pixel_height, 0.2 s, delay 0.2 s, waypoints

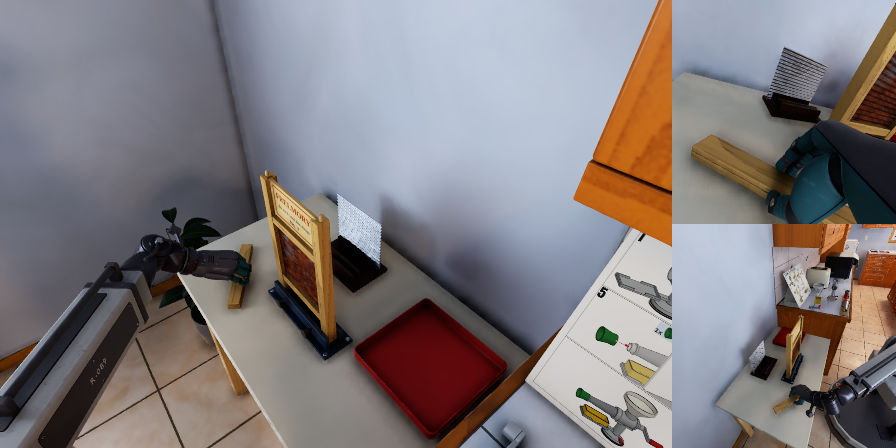R -289 773 730, 20 92 33, 98 -22 3, 25, tips 15 31 122, 21 70 123, 4 72 124, -13 72 120, -27 70 108. Base. Camera 798, -2 64 76, 100 4 0

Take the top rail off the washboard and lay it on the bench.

R236272024499499500504t500499500i500502500m500502500r500502500l500502500 B500500500
